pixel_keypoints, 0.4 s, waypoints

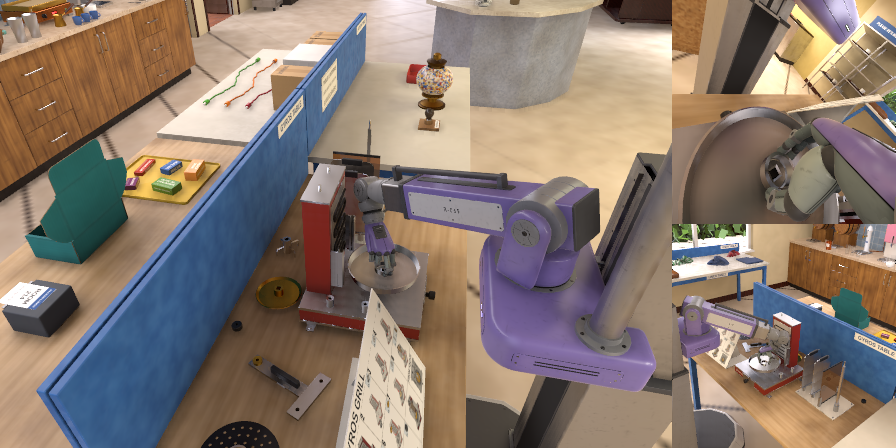R 140 122 1346, 1 81 59, 29 56 -78, 44, tips 13 16 122, 24 75 123, 7 76 123, -8 29 65, -17 31 56. Base. Camera 1021, -1 -81 -59

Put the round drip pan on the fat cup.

R548527517543566511549582520t502522495i499489498m500489497r500500499l501500501 B500500500
